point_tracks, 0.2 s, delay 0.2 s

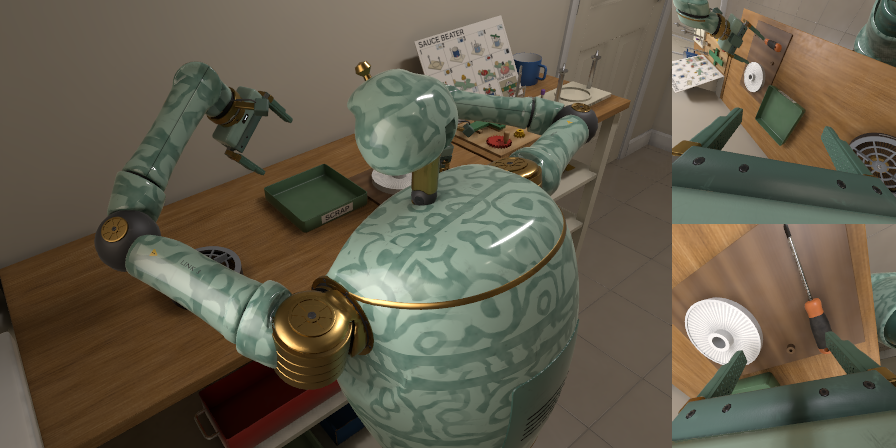R 230 -125 1324, -8 74 66, 40 63 -66, 110. L -129 -162 1033, 51 35 79, -45 89 -11, 110. Base. Camera 797, -6 -80 -59
0: (433.5, 134.6, 1.245)
1: (411.6, 160.6, 1.368)
2: (437.3, 189.4, 1.281)
10: (231.2, 111.6, 0.938)
11: (256.0, 171.0, 1.026)
12: (285.7, 114.6, 1.040)
base: (0.000, 0.000, 0.000)

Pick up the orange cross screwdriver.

0: (443.4, 137.1, 1.233)
1: (422.8, 168.5, 1.351)
2: (457.1, 190.9, 1.262)
10: (231.2, 111.6, 0.938)
11: (256.0, 171.0, 1.026)
12: (285.8, 114.6, 1.040)
